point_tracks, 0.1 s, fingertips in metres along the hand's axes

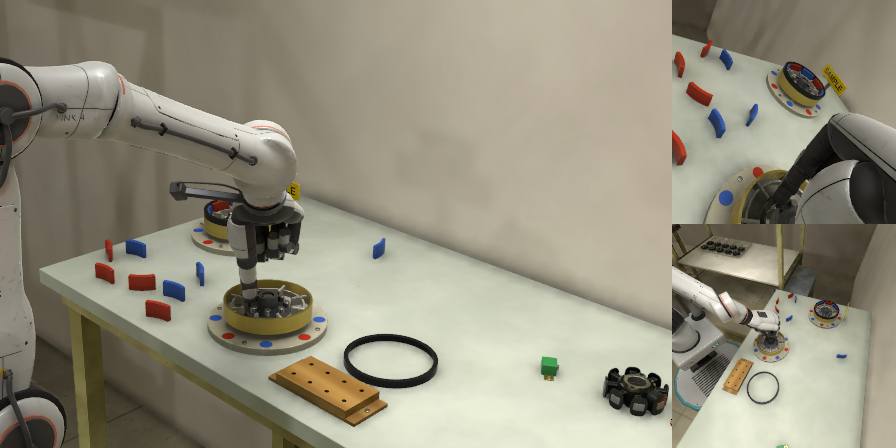R -134 97 1421, -4 92 39, -4 -39 92, 0, tips 21 54 176, 23 80 178, 9 64 89, -15 61 79, -31 60 72. Base. Camera 1544, 4 -93 -37
0: (249.4, 214.5, 1.374)
1: (248.6, 288.4, 1.412)
2: (249.3, 282.6, 1.430)
3 thumb: (0.021, 0.054, 0.176)
4 index: (0.023, 0.080, 0.178)
5 middle: (0.009, 0.064, 0.089)
6 ring: (-0.015, 0.061, 0.079)
7 little: (-0.031, 0.060, 0.072)
base: (0.000, 0.000, 0.000)

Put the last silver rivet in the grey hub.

0: (249.4, 217.0, 1.375)
1: (248.7, 290.7, 1.413)
2: (249.4, 284.8, 1.431)
3 thumb: (0.022, 0.065, 0.173)
4 index: (0.025, 0.069, 0.174)
5 middle: (0.009, 0.064, 0.088)
